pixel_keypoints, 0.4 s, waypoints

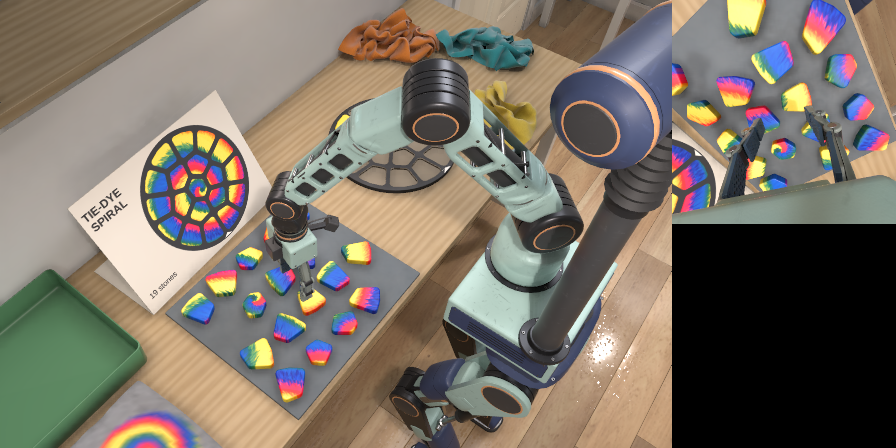R -86 116 1341, 0 59 81, 55 68 -49, 72. Base. Camera 1224, 0 -60 -80

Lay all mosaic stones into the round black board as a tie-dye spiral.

R447584477438606478464652479 B500500500
